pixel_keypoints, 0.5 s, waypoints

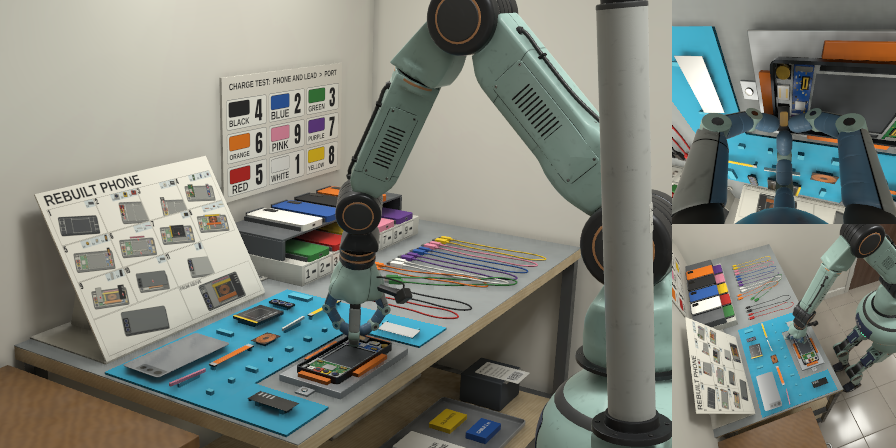R 32 193 1561, -2 88 47, -89 19 -41, 11, tips 0 -15 133, 12 7 133, -9 6 132. Base. Camera 614, 1 -96 -26

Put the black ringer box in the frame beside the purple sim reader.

R521576499527662500509669499t500497500i502501500m497501500
